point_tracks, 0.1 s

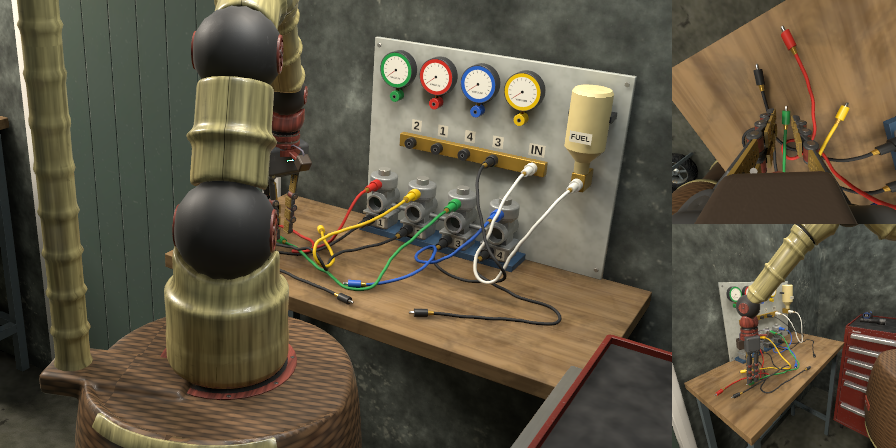R -113 2 1767, -6 90 43, 83 -20 53, 24. Base. Camera 746, 3 -92 -39
0: (281.5, 169.2, 1.715)
1: (270.1, 226.0, 1.755)
2: (288.8, 221.8, 1.778)
base: (0.000, 0.000, 0.000)

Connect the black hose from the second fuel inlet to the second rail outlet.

0: (267.5, 161.4, 1.719)
1: (253.4, 217.6, 1.760)
2: (273.9, 212.4, 1.789)
